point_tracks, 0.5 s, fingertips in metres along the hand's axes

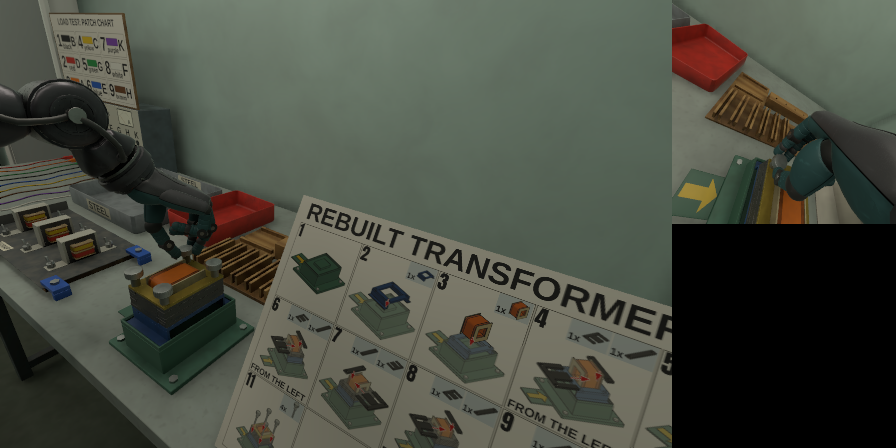R -232 36 519, -8 91 42, 73 -23 64, 13, tips 12 34 121, 24 61 122, 7 62 123, -8 30 72, -17 30 63. Base. Camera 402, 8 -90 -42
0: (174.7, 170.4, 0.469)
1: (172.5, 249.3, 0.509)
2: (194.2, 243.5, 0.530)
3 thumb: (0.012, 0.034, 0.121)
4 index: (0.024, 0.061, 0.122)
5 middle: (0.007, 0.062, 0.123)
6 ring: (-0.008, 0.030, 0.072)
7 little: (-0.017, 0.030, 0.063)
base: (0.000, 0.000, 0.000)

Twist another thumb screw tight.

0: (175.0, 170.3, 0.473)
1: (177.3, 245.6, 0.522)
2: (191.2, 245.9, 0.524)
3 thumb: (0.022, 0.058, 0.110)
4 index: (0.022, 0.049, 0.119)
5 middle: (0.005, 0.047, 0.116)
6 ring: (-0.008, 0.028, 0.065)
7 little: (-0.016, 0.030, 0.059)
